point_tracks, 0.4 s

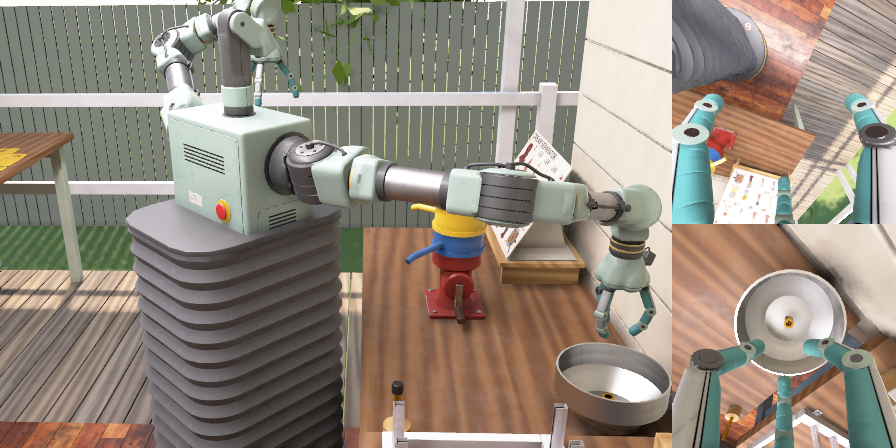R 532 193 1328, 1 93 36, 16 36 -92, 51, tips 0 -33 147, 29 17 146, -29 17 146. L -186 -344 1860, 1 93 37, -77 -23 60, 142, tips 0 82 147, 70 -40 147, -71 -41 147. Base. Camera 861, -1 -93 -36
0: (622.6, 267.0, 1.284)
1: (604.1, 315.2, 1.360)
2: (623.5, 333.4, 1.295)
3: (0.000, -0.033, 0.147)
4: (0.029, 0.017, 0.146)
5: (-0.029, 0.017, 0.146)
10: (263.3, 48.5, 1.817)
11: (244.5, 91.0, 1.909)
12: (287.5, 98.0, 1.812)
13: (0.000, 0.082, 0.147)
14: (0.070, -0.040, 0.147)
15: (-0.071, -0.041, 0.147)
base: (0.000, 0.000, 0.000)

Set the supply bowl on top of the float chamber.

0: (622.7, 301.9, 1.298)
1: (606.5, 347.5, 1.375)
2: (622.1, 367.4, 1.310)
3: (0.000, -0.034, 0.146)
4: (0.028, 0.017, 0.146)
5: (-0.028, 0.017, 0.146)
10: (263.4, 48.6, 1.817)
11: (244.7, 91.1, 1.909)
12: (287.6, 98.0, 1.812)
13: (0.000, 0.081, 0.147)
14: (0.070, -0.041, 0.147)
15: (-0.071, -0.040, 0.147)
